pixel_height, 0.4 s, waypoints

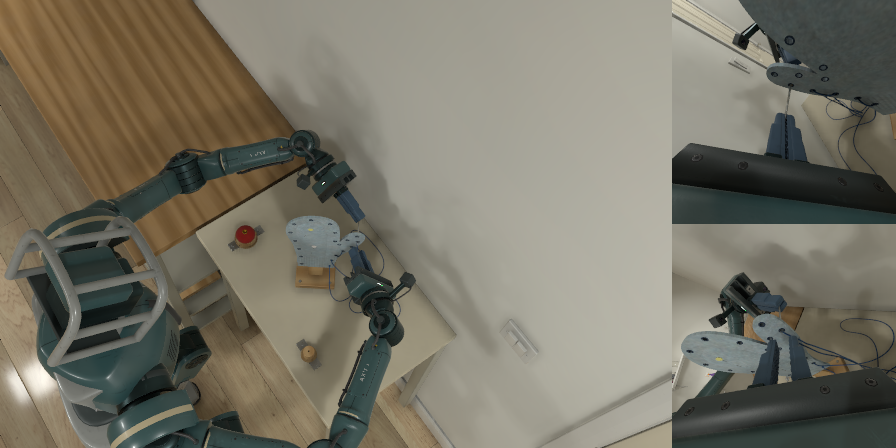R 96 1514 632, -26 31 92, 71 70 -4, 15. L 98 1513 729, 60 30 -74, -42 91 2, 1. Base. Camera 1754, 3 91 42, 100 -3 0

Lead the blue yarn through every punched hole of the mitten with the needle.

R356249264500500500500 L357202253500500500499 B500500500
